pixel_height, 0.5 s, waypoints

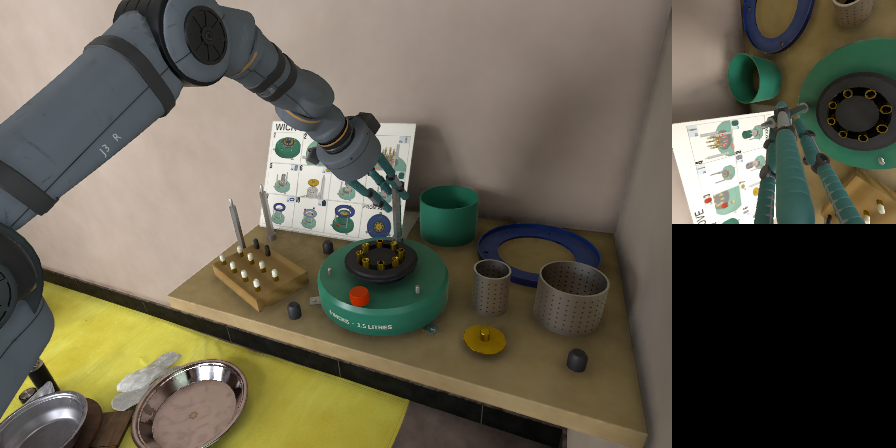R 78 345 755, 47 78 41, 28 31 -91, 33. Base. Camera 523, -5 46 88, 99 11 0

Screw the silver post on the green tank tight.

R394195179498448502500 B500500500
